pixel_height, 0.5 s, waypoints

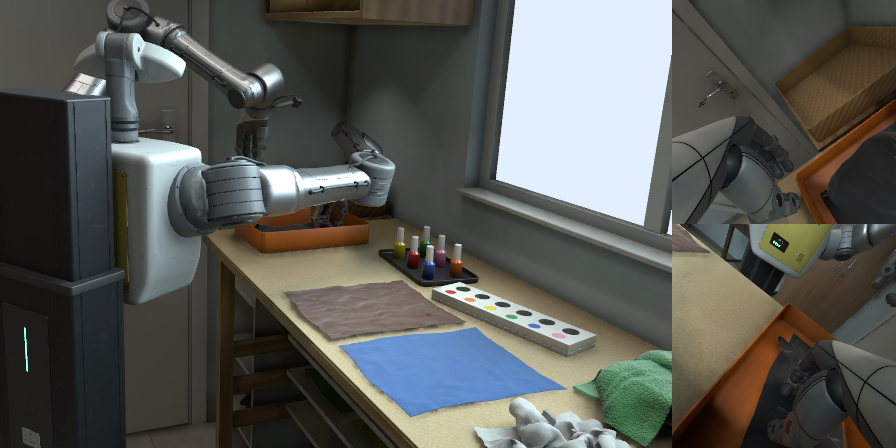R 3 493 1830, 0 100 0, -89 0 -45, 19, tips 14 26 134, 16 76 136, 7 47 78, -11 43 70. L -187 320 1794, 3 100 -7, 42 -7 -91, 26, tips 15 -30 134, 25 -71 135, 7 -72 135, -11 -72 132. Base. Camera 517, 1 25 97, 100 -5 0

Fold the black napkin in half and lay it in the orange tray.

R327227032500501501502t500499500i500500500m500500502r500500500 L255164196500500500501t500500500i500500500m500500499r500500500 B500500501
